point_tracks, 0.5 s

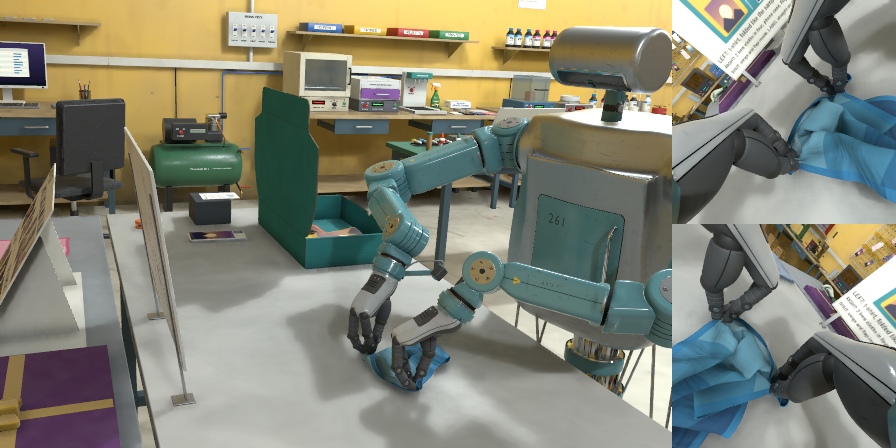R 60 229 1237, -5 96 27, -71 16 -69, 0, tips 15 37 125, 21 45 124, 4 48 126. L 126 263 1131, -5 96 27, 98 0 18, 0, tips 16 -36 125, 22 -49 125, 4 -47 126. Base. Camera 568, 5 -96 -27
0: (371.2, 285.9, 1.205)
1: (370.8, 345.2, 1.244)
2: (363.5, 348.3, 1.230)
3: (0.015, 0.037, 0.125)
4: (0.021, 0.045, 0.124)
5: (0.004, 0.048, 0.126)
10: (415.5, 312.6, 1.100)
11: (415.3, 378.1, 1.133)
12: (404.0, 378.6, 1.130)
13: (0.016, -0.036, 0.125)
14: (0.022, -0.049, 0.125)
15: (0.004, -0.047, 0.126)
base: (0.000, 0.000, 0.000)

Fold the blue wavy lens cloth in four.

0: (372.0, 269.4, 1.197)
1: (371.4, 329.6, 1.237)
2: (364.2, 332.5, 1.222)
3: (0.017, 0.051, 0.120)
4: (0.020, 0.040, 0.121)
5: (0.005, 0.043, 0.124)
10: (416.4, 294.3, 1.087)
11: (416.2, 361.2, 1.120)
12: (404.7, 361.5, 1.117)
13: (0.017, -0.051, 0.120)
14: (0.020, -0.041, 0.122)
15: (0.005, -0.042, 0.123)
